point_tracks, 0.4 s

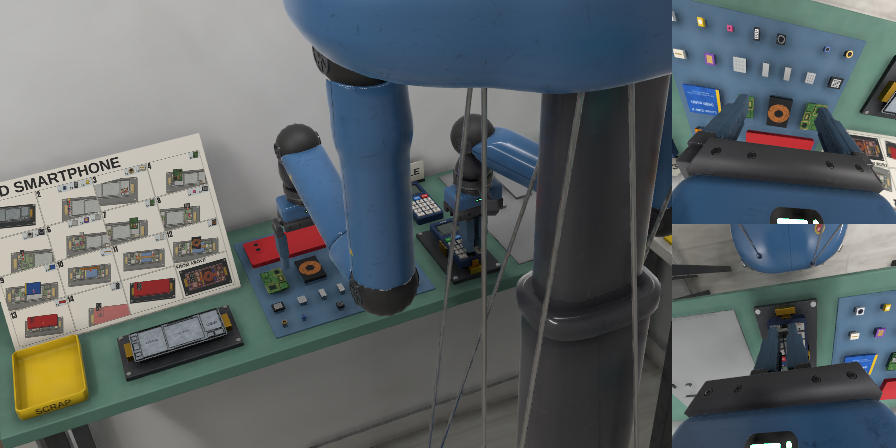R 254 32 1572, 10 82 57, -92 29 -26, 13. L -44 51 1554, 9 82 57, -94 26 -23, 94. Base. Camera 1006, -9 -82 -57
0: (472.1, 185.9, 1.503)
1: (480.4, 237.7, 1.576)
2: (464.6, 243.1, 1.567)
10: (303.6, 196.2, 1.485)
11: (281.3, 259.5, 1.541)
12: (340.1, 242.5, 1.567)
base: (0.000, 0.000, 0.000)

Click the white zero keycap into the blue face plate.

0: (470.8, 188.2, 1.504)
1: (477.4, 240.5, 1.575)
2: (463.5, 244.7, 1.569)
10: (303.8, 196.1, 1.485)
11: (281.5, 259.4, 1.540)
12: (340.3, 242.4, 1.566)
